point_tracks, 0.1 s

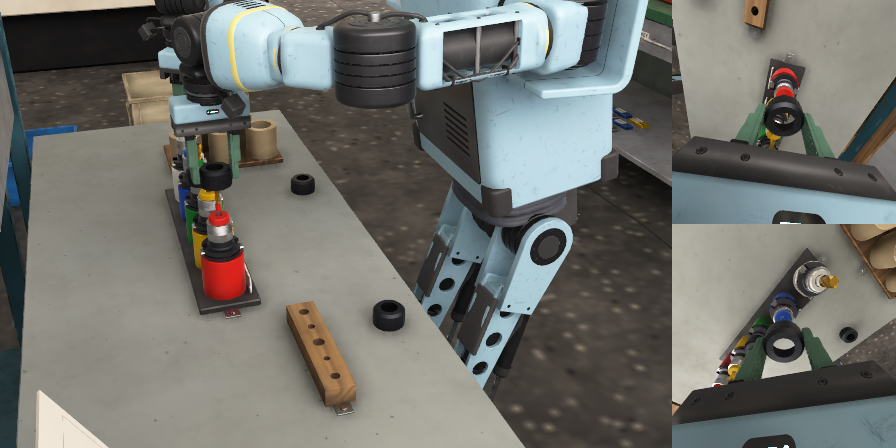R -264 -207 1421, -1 88 48, 30 -46 84, 49. L -186 -79 1200, 0 88 48, -94 16 -29, 49. Base. Camera 727, 0 -88 -48
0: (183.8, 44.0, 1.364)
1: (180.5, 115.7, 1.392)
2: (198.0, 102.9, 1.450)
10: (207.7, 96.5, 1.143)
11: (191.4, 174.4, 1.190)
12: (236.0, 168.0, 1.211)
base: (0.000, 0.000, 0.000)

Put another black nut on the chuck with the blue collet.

0: (183.3, 58.2, 1.376)
1: (181.3, 128.1, 1.408)
2: (196.4, 116.6, 1.459)
10: (208.5, 110.4, 1.151)
11: (195.2, 186.9, 1.199)
12: (234.0, 181.1, 1.217)
